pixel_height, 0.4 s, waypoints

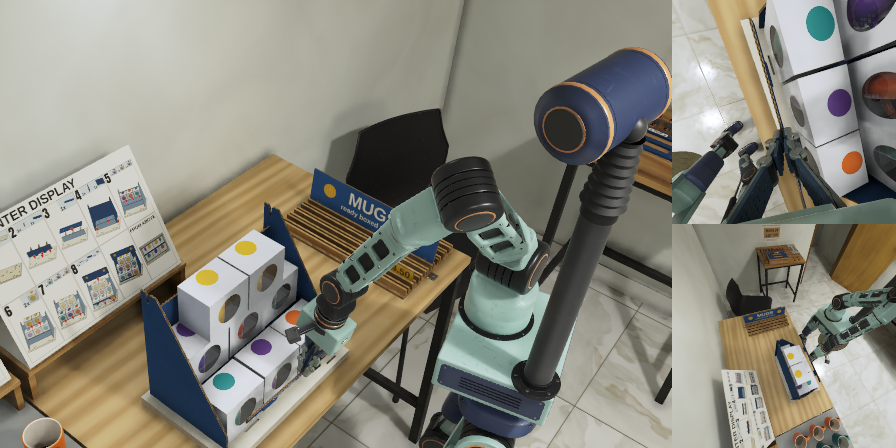R 52 1297 1095, -18 97 14, -76 -23 61, 3. Base. Camera 1388, 6 64 77, 100 -9 0

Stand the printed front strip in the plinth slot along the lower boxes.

R295385045504495503498 B500500500
